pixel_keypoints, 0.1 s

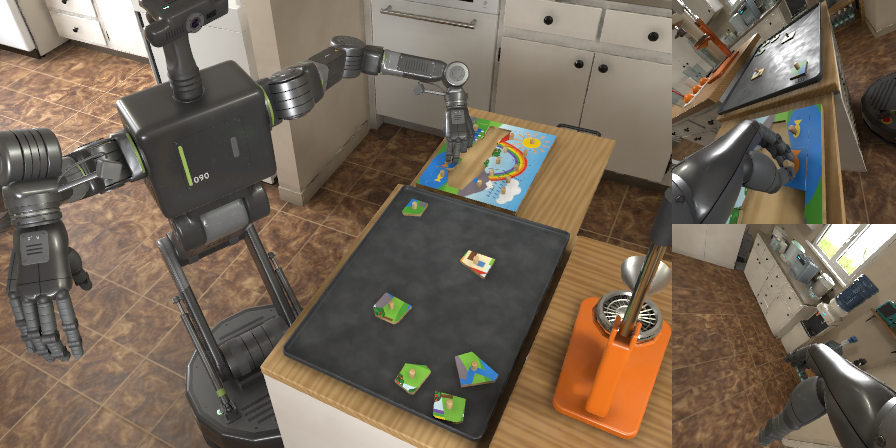R -347 124 851, 8 73 68, 14 67 -73, 96, tips 15 -12 123, 21 106 124, 4 106 125, -13 107 122, -28 104 102. L 322 -189 1769, 5 75 66, -1 -66 75, 5, tips 16 -36 125, 24 -56 126, 7 -56 126, -10 -42 59, -21 -40 53. Base. Camera 1102, -8 -73 -68

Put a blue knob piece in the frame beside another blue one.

R209543500250588500237687500 L616344500612396498614401502t501494498i499504498m500502499r500500500l500500500 B500500500
